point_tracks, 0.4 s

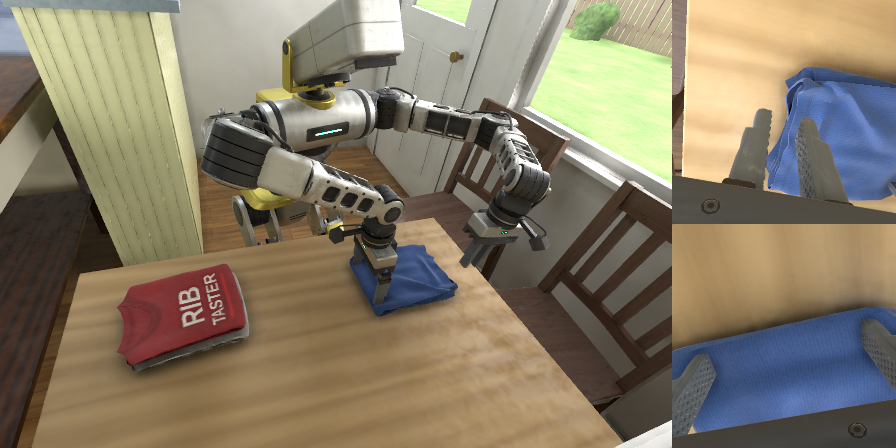R 72 124 789, -9 77 64, -33 -62 71, 110. L 299 82 773, -27 75 60, -91 1 -42, 20. Base. Camera 1395, 9 -77 -64
0: (375.1, 238.4, 0.712)
1: (378.4, 299.8, 0.743)
2: (356.0, 257.6, 0.835)
10: (499.4, 218.6, 0.701)
11: (462.9, 260.3, 0.764)
12: (476.4, 259.2, 0.781)
base: (0.000, 0.000, 0.000)

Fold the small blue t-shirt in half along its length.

0: (376.2, 232.1, 0.702)
1: (379.6, 294.6, 0.732)
2: (356.7, 252.4, 0.824)
10: (499.5, 218.7, 0.701)
11: (462.9, 260.3, 0.764)
12: (476.4, 259.3, 0.781)
